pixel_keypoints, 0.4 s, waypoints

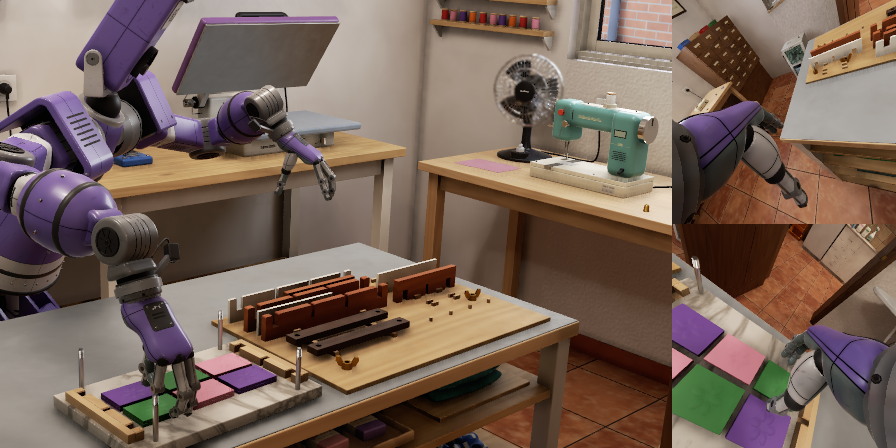R -241 236 1351, -17 90 40, 68 40 -61, 67, tips 15 7 125, 24 92 125, 6 86 125, -10 40 65. L -75 -72 2224, -5 96 27, -98 -10 19, 96, tips 15 12 123, 21 -106 124, 4 -106 125, -13 -107 122. Base. Camera 654, 4 -96 -27

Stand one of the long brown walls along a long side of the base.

R337620496312710496345754497t500500500i500495501m500500500r500500501 L469375500 B500500500
